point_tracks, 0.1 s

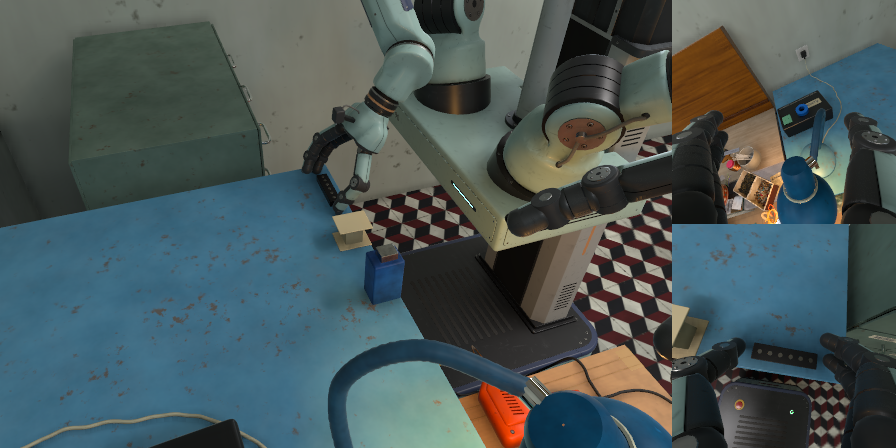R -17 -79 1072, -52 74 42, -43 -65 63, 101, tips 0 -63 177, 15 57 178, -15 66 178. L 172 30 359, -83 55 9, -15 -38 91, 152, tips 0 92 177, 15 -91 178, -15 -91 178. Camera 676, 0 -75 -66
0: (359.2, 132.8, 1.022)
1: (339.5, 202.0, 1.034)
2: (313.7, 164.5, 1.110)
3: (0.000, -0.063, 0.177)
4: (0.015, 0.057, 0.178)
5: (-0.015, 0.066, 0.178)
10: (761.9, 166.5, 0.348)
11: (533.6, 218.7, 0.438)
12: (695.2, 344.8, 0.281)
13: (0.000, 0.092, 0.177)
14: (0.015, -0.091, 0.178)
15: (-0.015, -0.091, 0.178)

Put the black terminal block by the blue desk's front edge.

0: (359.3, 133.5, 1.022)
1: (340.2, 203.5, 1.033)
2: (313.2, 164.1, 1.112)
3: (0.000, -0.067, 0.176)
4: (0.015, 0.060, 0.179)
5: (-0.015, 0.063, 0.178)
10: (761.5, 167.2, 0.348)
11: (533.4, 219.3, 0.438)
12: (694.8, 345.7, 0.281)
